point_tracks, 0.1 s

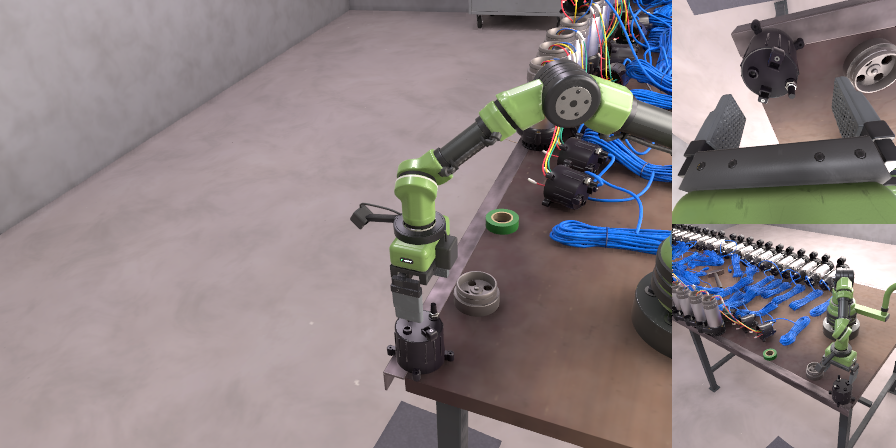R 125 93 891, 12 83 55, 47 -54 70, 94. Camera 702, -12 -83 -55
0: (418.2, 218.8, 0.825)
1: (406.9, 313.2, 0.851)
2: (436.0, 264.7, 0.931)

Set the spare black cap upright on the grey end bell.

0: (411.4, 228.0, 0.820)
1: (399.8, 322.8, 0.845)
2: (429.6, 273.5, 0.926)
